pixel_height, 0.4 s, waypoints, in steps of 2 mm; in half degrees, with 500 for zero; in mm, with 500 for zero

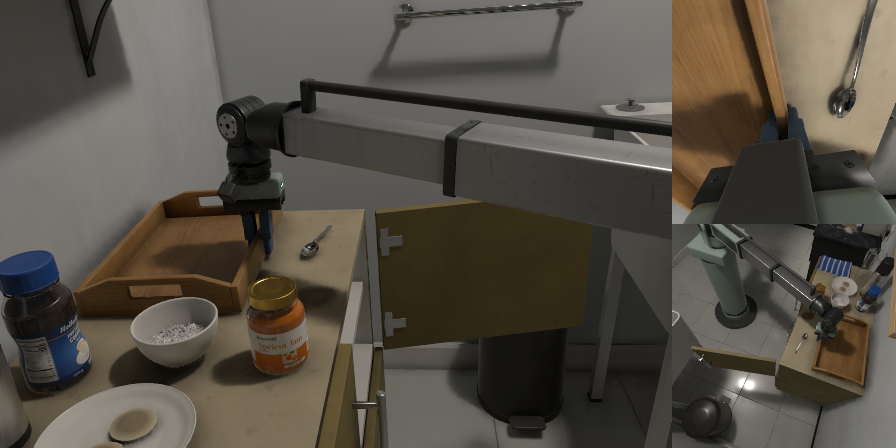R -165 443 931, -1 100 0, 100 1 -9, 16. Camera 1277, -3 41 91, 100 8 0

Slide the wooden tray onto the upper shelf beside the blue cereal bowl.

R259223437501500509485
